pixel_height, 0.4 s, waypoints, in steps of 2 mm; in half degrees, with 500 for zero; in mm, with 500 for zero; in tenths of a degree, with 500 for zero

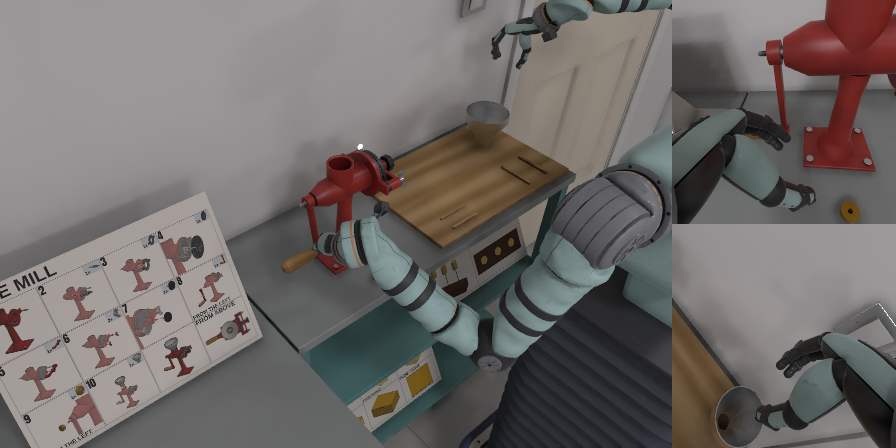R 395 667 1315, -6 100 8, -75 -10 66, 44, tips 12 11 104, 20 68 105, 5 67 105. L 21 846 868, 34 81 48, 91 -15 -39, 54, tips 13 -6 104, 20 -73 105, 6 -73 105. Base. Camera 1779, 0 67 75, 100 0 0

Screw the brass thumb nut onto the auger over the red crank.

R507058556m500501500 L373256445461500529501t500500500i500500500m500499499
